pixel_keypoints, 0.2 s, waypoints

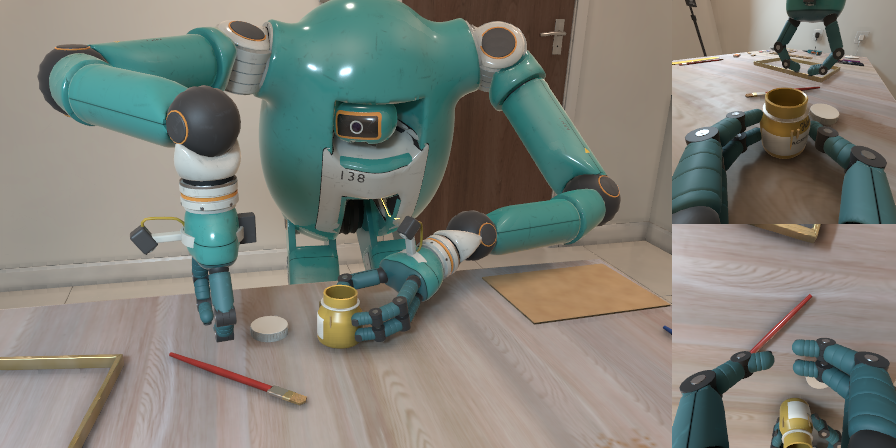R -132 118 700, 0 94 34, -32 -32 89, 17, tips 0 -18 129, 12 16 130, -12 16 130. L 15 113 768, -76 41 -50, -62 -26 74, 46, tips 0 33 145, 12 -30 146, -12 -30 146. Camera 394, 0 -94 -34

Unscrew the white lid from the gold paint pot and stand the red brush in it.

R371513492375676488383648497t500500501i500502500m500502501 L578570500497623493524646507t500466487i500526492m500526492
